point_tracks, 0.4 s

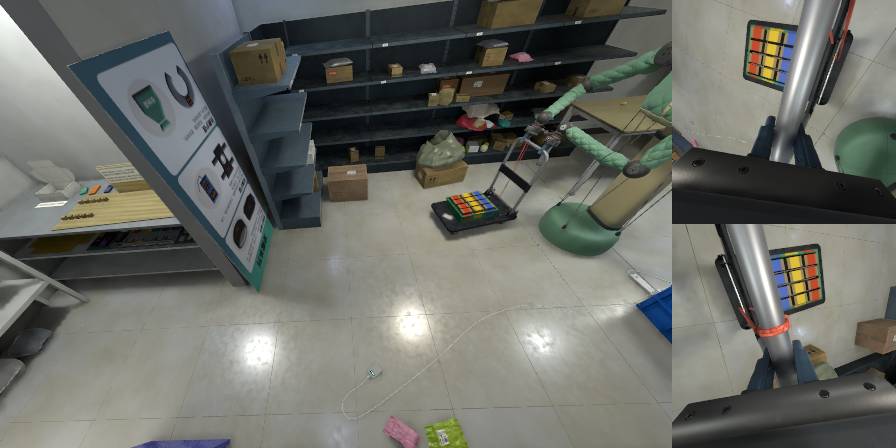R 1627 -719 2063, -31 71 63, -93 -10 -35, 25. L 1665 -579 1924, -32 71 63, 93 10 35, 25. Base. Camera 1937, -9 -68 -72
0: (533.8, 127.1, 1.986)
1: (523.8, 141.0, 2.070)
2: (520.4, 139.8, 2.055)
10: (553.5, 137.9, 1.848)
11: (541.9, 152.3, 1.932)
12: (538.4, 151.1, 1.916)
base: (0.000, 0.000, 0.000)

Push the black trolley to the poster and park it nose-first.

0: (533.7, 127.3, 1.988)
1: (522.8, 140.9, 2.068)
2: (521.3, 140.4, 2.061)
10: (553.4, 138.2, 1.849)
11: (540.8, 152.3, 1.929)
12: (539.3, 151.7, 1.922)
base: (0.006, 0.002, -0.002)
